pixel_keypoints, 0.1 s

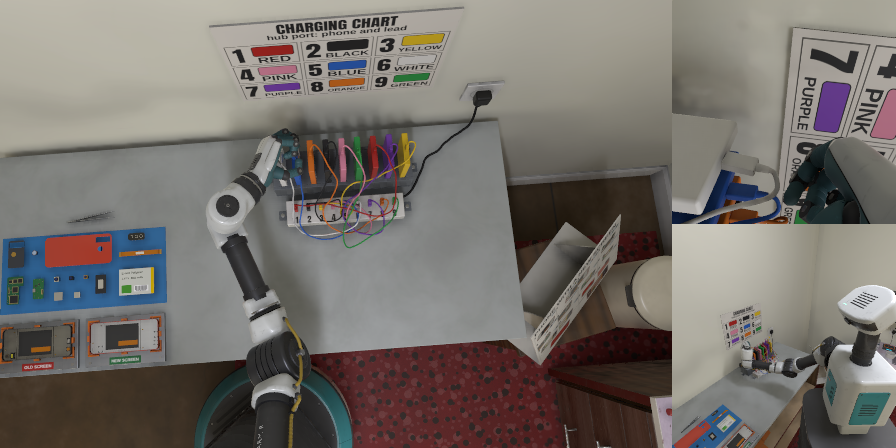R -71 -152 1103, 84 -13 53, -13 -99 -3, 9, tips 18 30 107, 18 64 107, 6 44 76, -10 40 66, -22 40 59. Base. Camera 2091, -1 -17 -99

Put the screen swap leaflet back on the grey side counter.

R412398472464402477463386476t500500500i500500500m500500499r500500500l500499501 B500500500
